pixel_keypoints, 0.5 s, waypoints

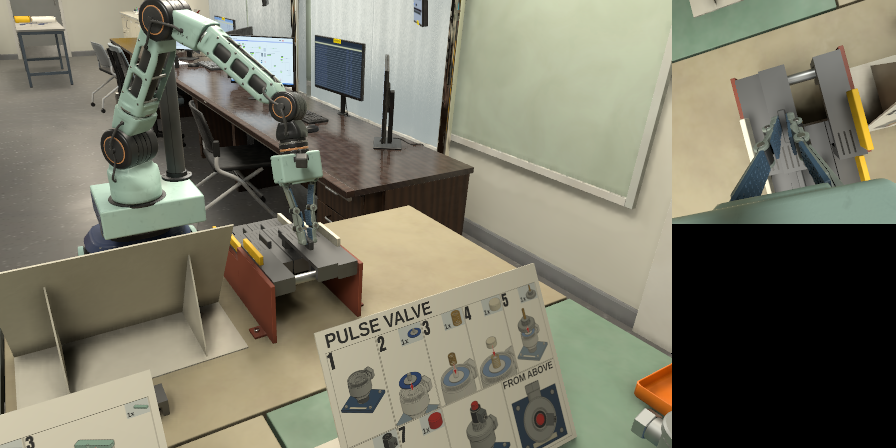R -65 24 1204, 13 98 15, -87 19 -45, 12. Base. Camera 1557, 2 -91 -42

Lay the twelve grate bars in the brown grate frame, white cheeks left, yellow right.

R462439502480514506460522498 B500500500
